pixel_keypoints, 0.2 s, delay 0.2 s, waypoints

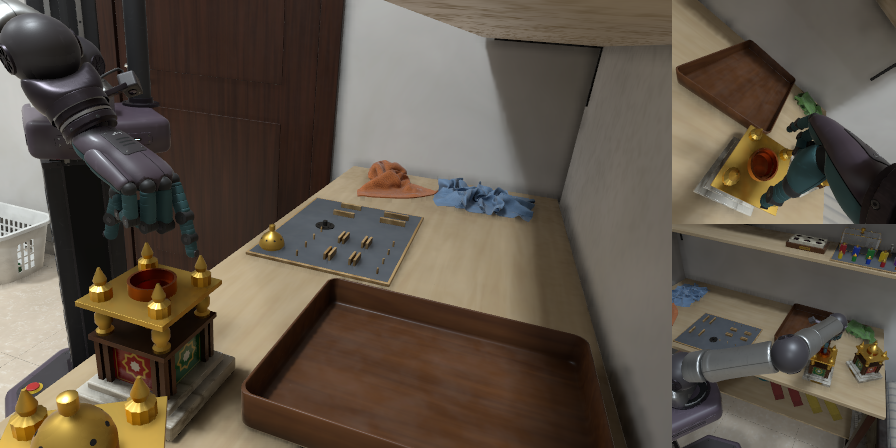R -224 18 580, -6 93 36, 94 18 -29, 72, tips 15 -12 123, 16 106 123, 6 43 74, -10 41 66, -22 40 59. Camera 472, 8 -93 -37

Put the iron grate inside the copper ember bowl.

R314353513293491511351509516t500504501i499496502m500500501r500500500l500500500
